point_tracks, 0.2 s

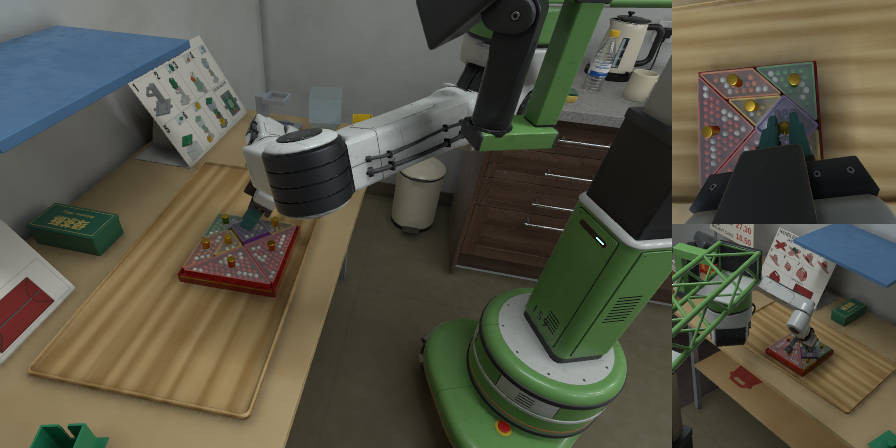R -201 -8 942, -54 62 56, 8 -63 77, 17. Base. Camera 667, 4 -78 -63
0: (271.4, 184.5, 0.874)
1: (245.8, 224.8, 0.928)
2: (249.7, 214.8, 0.956)
base: (0.000, 0.000, 0.000)

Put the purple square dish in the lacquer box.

0: (271.5, 187.4, 0.879)
1: (246.9, 224.9, 0.939)
2: (249.0, 219.5, 0.954)
